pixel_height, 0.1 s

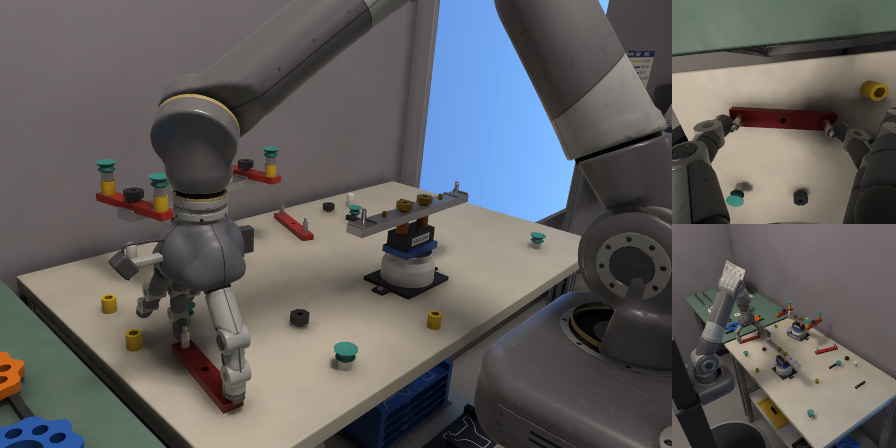R -140 390 590, 0 100 -1, -61 1 79, 127, tips 0 -78 176, 30 122 159, 0 73 178, -30 125 157. Base. Camera 428, 2 34 94, 100 -6 0

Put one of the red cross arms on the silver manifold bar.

R204349038500500500486t500504503i500498502m500486503r500495504 B500500500
